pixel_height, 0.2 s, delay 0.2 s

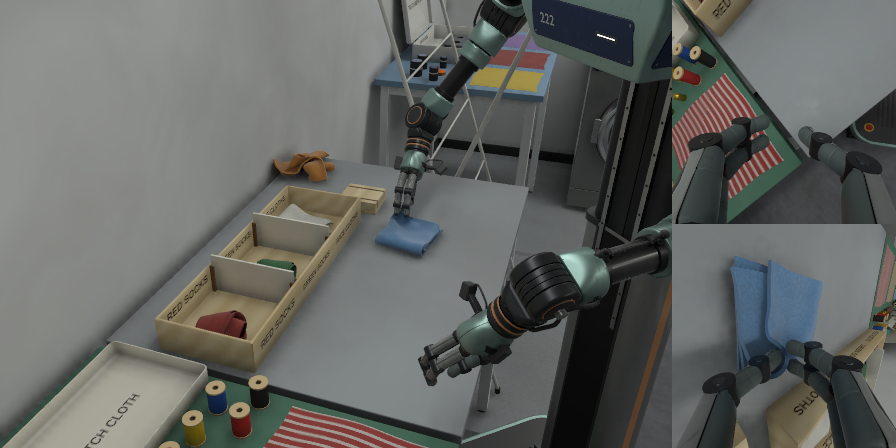R 152 749 1370, -24 73 -64, -26 -68 -68, 4, tips 0 -11 146, 12 10 146, -12 10 147. L 157 693 756, -46 85 26, 84 33 42, 30, tips 0 24 146, 12 -23 147, -12 -23 147. Base. Camera 800, -1 50 87, 100 1 0

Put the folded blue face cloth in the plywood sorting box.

R402208056503500498522t500487500i500513500m500513500 L443370107500500500501t500499500i500500500m500500500 B500500500
